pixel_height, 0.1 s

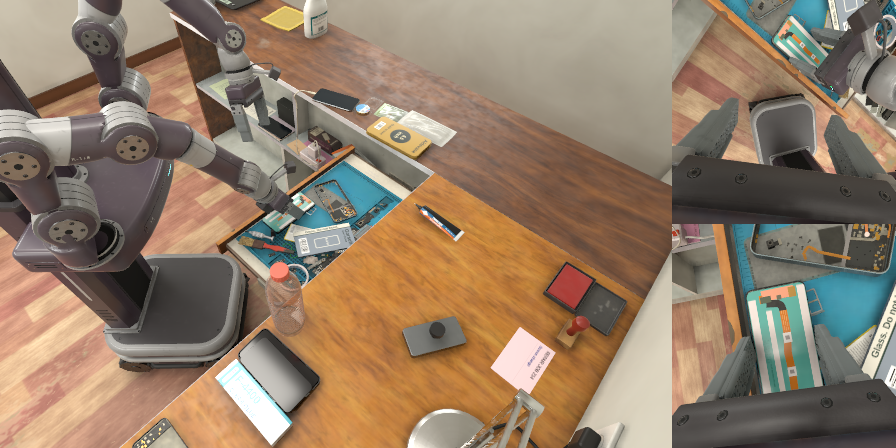R -125 860 724, 37 87 33, 71 -3 -70, 65. L -207 675 837, 17 94 -29, -28 -23 -93, 94. Camera 889, 1 79 61, 100 -1 0

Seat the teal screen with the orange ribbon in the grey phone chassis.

R289206029500500500510 L255127214500500500500
